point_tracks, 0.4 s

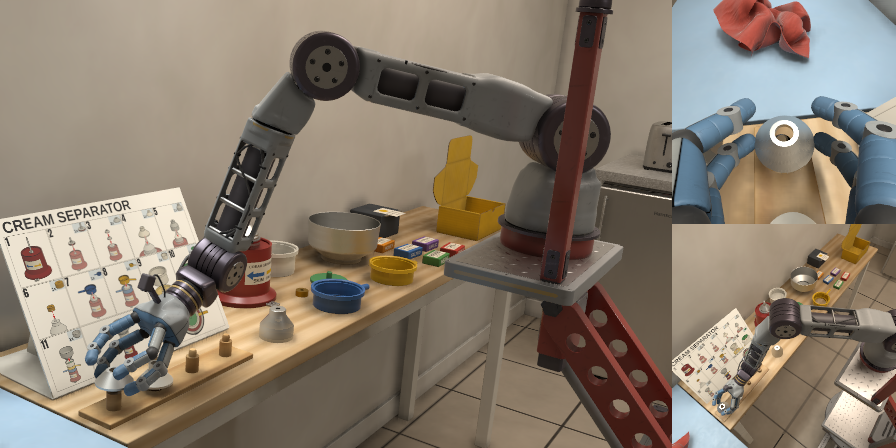R -343 226 1239, -56 63 -53, -79 -22 57, 48, tips 18 -32 147, 18 32 147, -18 35 147, -18 -35 147. Base. Camera 624, 8 -97 -25
0: (164.4, 316.3, 1.302)
1: (125.7, 377.8, 1.219)
2: (97.8, 363.4, 1.258)
3: (0.018, -0.032, 0.147)
4: (0.018, 0.032, 0.147)
5: (-0.018, 0.035, 0.147)
6: (-0.018, -0.035, 0.147)
base: (0.000, 0.000, 0.000)

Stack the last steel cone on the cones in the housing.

0: (178.9, 266.6, 1.343)
1: (133.8, 320.2, 1.264)
2: (112.0, 306.9, 1.311)
5: (-0.018, 0.027, 0.146)
6: (-0.018, -0.027, 0.146)
